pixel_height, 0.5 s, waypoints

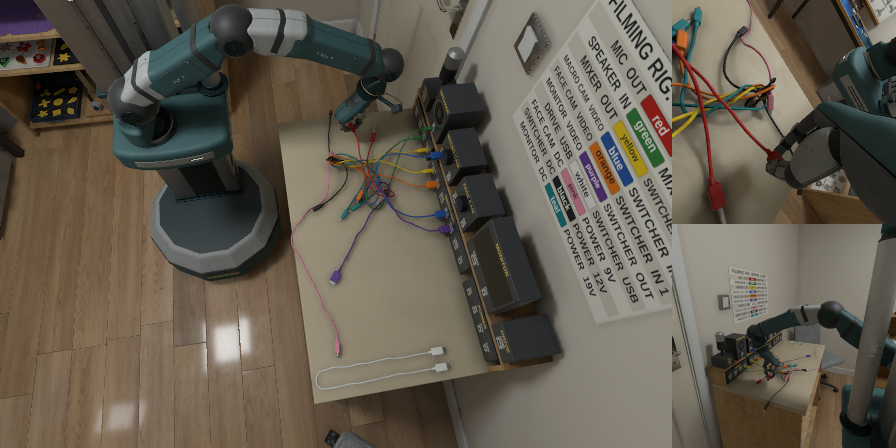R 80 932 688, 14 97 19, -93 20 -32, 1, tips 18 35 123, 18 58 125, 7 45 63. Base. Camera 996, 3 92 38, 100 -4 0

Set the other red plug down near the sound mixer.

R349131019498501503499t502518493i501481492m500500500
